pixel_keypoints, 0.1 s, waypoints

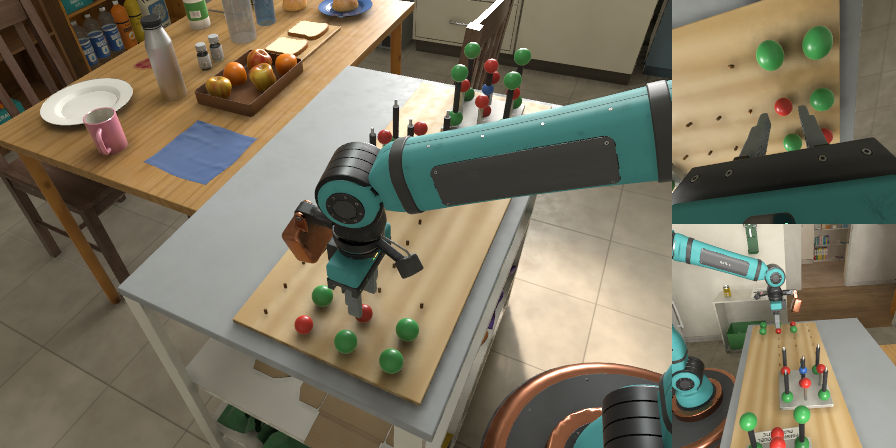R 41 112 778, 7 71 70, -48 64 -60, 40. Camera 689, -7 -72 -69

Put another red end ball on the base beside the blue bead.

R523531506534591505517633505
